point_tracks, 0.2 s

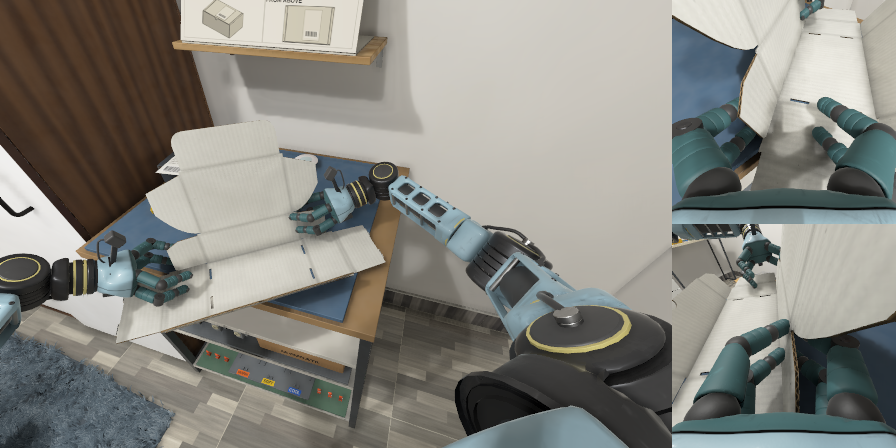R -88 -5 648, -91 42 -1, -28 -58 76, 0, tips 19 0 128, 19 12 130, -19 8 129, -19 -4 130. L -317 90 579, 72 1 69, 56 58 -59, 65, tips 19 41 125, 19 -41 124, -19 -40 124, -19 41 125. Base. Head -33 43. Camera 505, 0 -73 -68
0: (344.0, 198.9, 0.649)
1: (297.2, 223.5, 0.640)
2: (295.7, 218.4, 0.655)
3: (0.019, 0.000, 0.128)
4: (0.019, 0.012, 0.130)
5: (-0.019, 0.008, 0.129)
6: (-0.019, -0.004, 0.130)
10: (104.9, 274.0, 0.496)
11: (185.4, 281.6, 0.554)
12: (175.5, 253.6, 0.604)
13: (0.019, 0.041, 0.125)
14: (0.019, -0.041, 0.124)
15: (-0.019, -0.040, 0.124)
16: (-0.019, 0.041, 0.125)
base: (0.000, 0.000, 0.000)
head: (-0.575, 0.752)

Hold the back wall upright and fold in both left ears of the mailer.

0: (343.6, 200.2, 0.651)
1: (297.7, 225.9, 0.644)
2: (296.1, 220.8, 0.660)
3: (0.018, 0.019, 0.116)
4: (0.020, -0.026, 0.102)
5: (-0.018, -0.027, 0.100)
6: (-0.018, 0.034, 0.095)
10: (102.7, 288.7, 0.473)
11: (187.0, 295.0, 0.530)
12: (176.7, 264.8, 0.580)
13: (0.019, 0.041, 0.124)
14: (0.019, -0.041, 0.125)
15: (-0.019, -0.041, 0.125)
16: (-0.019, 0.040, 0.125)
